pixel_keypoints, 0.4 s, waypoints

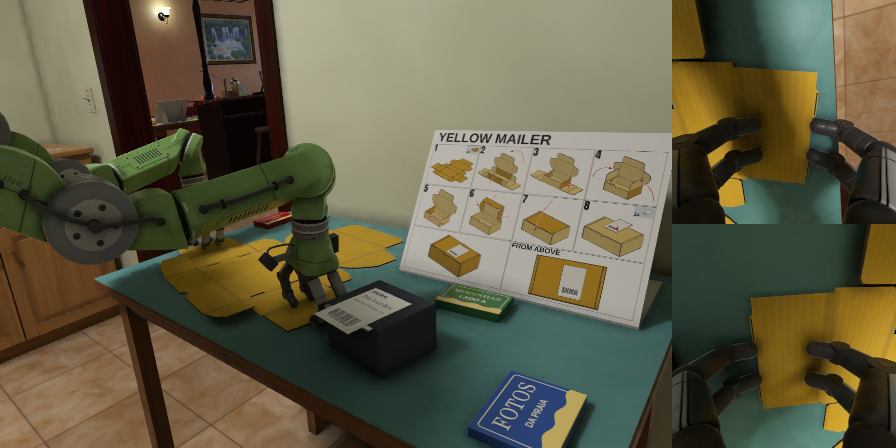R -41 153 828, 0 92 40, -59 -32 74, 46, tips 18 -33 131, 18 30 131, -18 30 131, -18 -32 131. L -325 58 1209, 16 97 19, -57 -7 82, 47, tips 18 33 131, 18 -30 131, -18 -30 131, -18 33 131. Base. Camera 388, -8 -95 -29

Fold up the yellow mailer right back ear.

R472524499481627507465607493t500504500i500500500m500500500r500504500 L362455494368523489375527498t500496500i500500500m500500500r500496500 B500500500
